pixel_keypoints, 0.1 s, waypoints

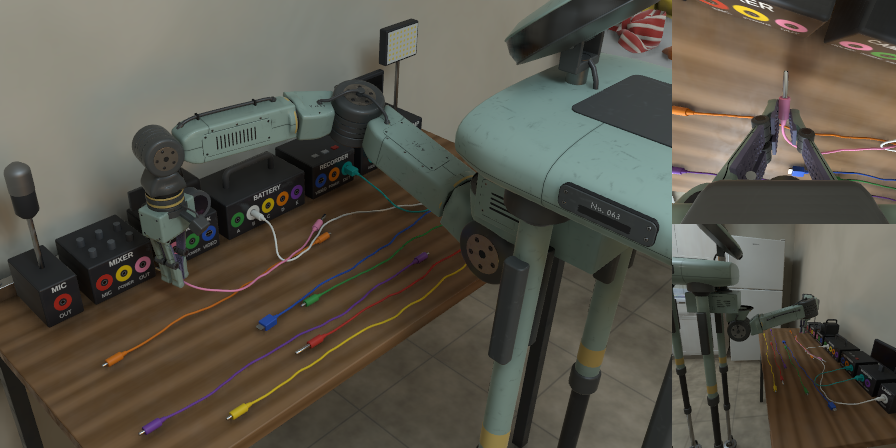R -286 86 1381, 1 84 55, 54 -47 70, 13. Base. Camera 905, 0 -83 -55

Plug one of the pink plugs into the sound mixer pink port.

R321490508325577511333569504 B500501500
